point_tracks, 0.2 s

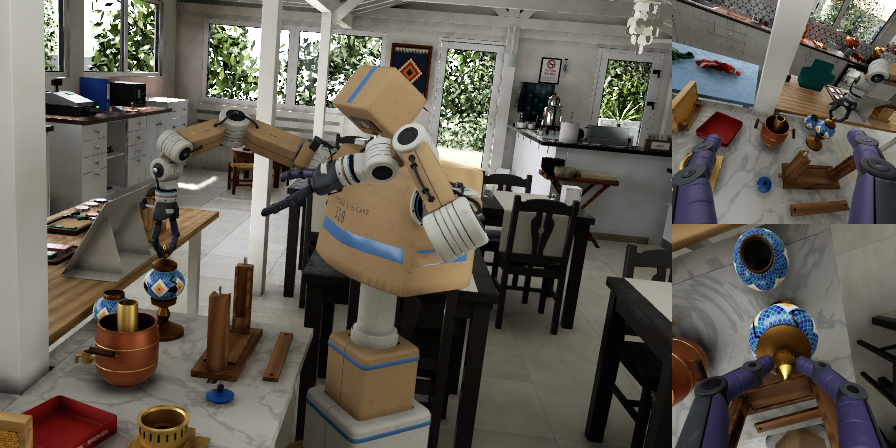R -483 77 1907, -8 97 23, 43 -18 89, 19, tips 0 -17 145, 0 18 146. L -121 -65 1397, -89 25 37, 19 -54 82, 126, tips 0 75 146, 0 -74 147. Base. Camera 792, 8 -97 -22
0: (164.9, 209.0, 1.879)
1: (159.4, 251.8, 1.890)
2: (168.3, 248.9, 1.924)
3: (0.000, -0.017, 0.145)
4: (0.000, 0.018, 0.146)
10: (328.3, 175.6, 1.353)
11: (285.4, 174.8, 1.458)
12: (267.1, 210.0, 1.337)
13: (0.000, 0.075, 0.146)
14: (0.000, -0.074, 0.147)
base: (0.000, 0.000, 0.000)

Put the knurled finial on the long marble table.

0: (165.0, 208.8, 1.879)
1: (163.1, 251.3, 1.894)
2: (164.8, 249.0, 1.918)
3: (0.000, 0.003, 0.136)
4: (0.000, -0.011, 0.131)
10: (328.3, 175.8, 1.353)
11: (285.4, 174.9, 1.457)
12: (267.0, 210.2, 1.337)
